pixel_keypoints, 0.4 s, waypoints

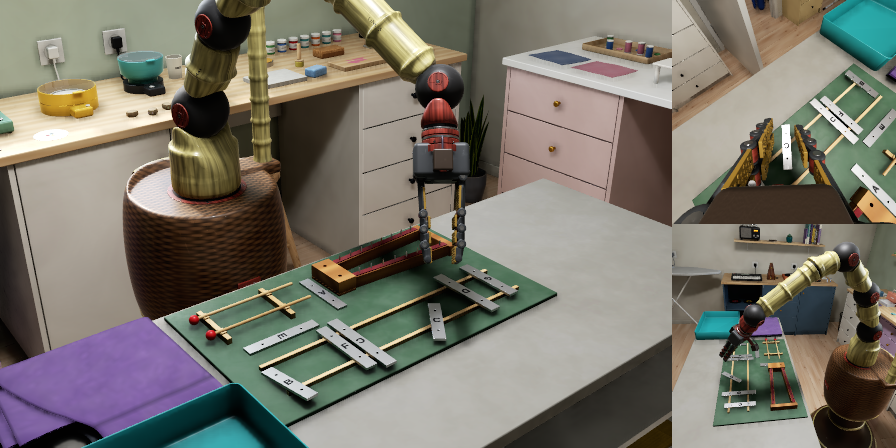R 176 45 1348, 0 99 -13, -100 0 4, 34. Base. Camera 789, -1 -90 -44

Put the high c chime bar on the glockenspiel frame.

R600491523617596527586596522 B500500500
